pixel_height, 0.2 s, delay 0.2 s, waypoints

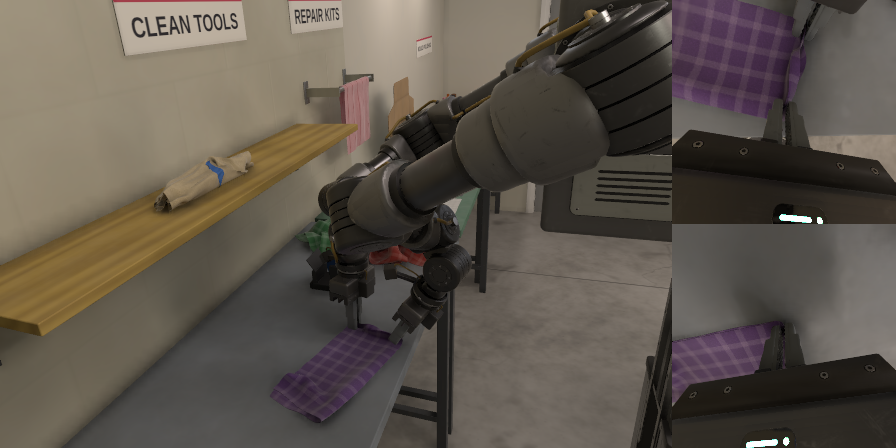R -6 622 933, -3 100 -4, 57 5 82, 5. L 81 620 869, -44 86 24, 55 5 83, 6. Base. Camera 637, -3 38 92, 100 8 0

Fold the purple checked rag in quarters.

R352323012500501500495 L394337015500500500501 B500500501
